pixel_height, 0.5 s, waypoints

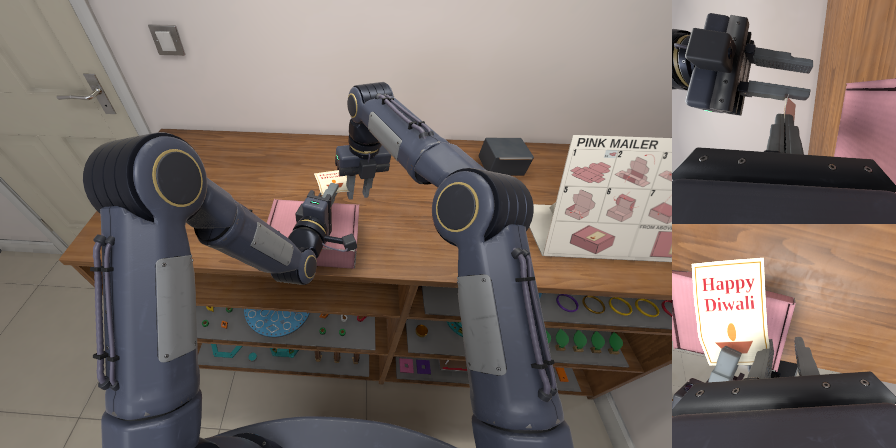R 52 524 573, -5 100 -1, 97 6 23, 28. L -7 507 563, 33 0 94, 0 100 0, 0. Base. Camera 683, 0 74 67, 100 0 0

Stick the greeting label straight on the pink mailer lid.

R364195160499616499496 L324188175500494500501 B500500500
